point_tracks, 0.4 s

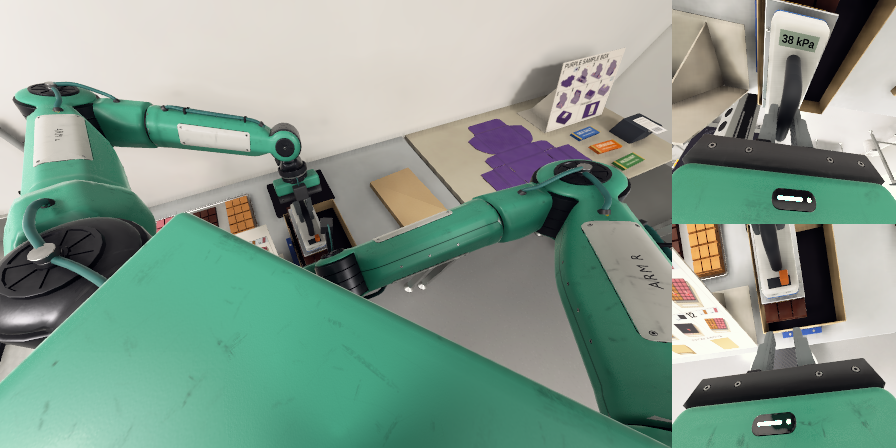R -30 103 568, -19 8 98, 92 -33 20, 26. L -84 -23 633, 15 78 61, 92 -33 19, 18. Base. Camera 746, 0 -52 -85
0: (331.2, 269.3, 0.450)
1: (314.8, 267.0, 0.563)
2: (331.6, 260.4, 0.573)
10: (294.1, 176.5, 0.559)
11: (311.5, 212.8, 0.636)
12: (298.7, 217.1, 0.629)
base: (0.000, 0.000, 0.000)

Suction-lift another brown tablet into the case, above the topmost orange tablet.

0: (330.7, 268.8, 0.455)
1: (314.4, 266.6, 0.568)
2: (331.1, 260.1, 0.577)
10: (293.4, 181.6, 0.553)
11: (308.0, 218.6, 0.628)
12: (301.2, 221.0, 0.624)
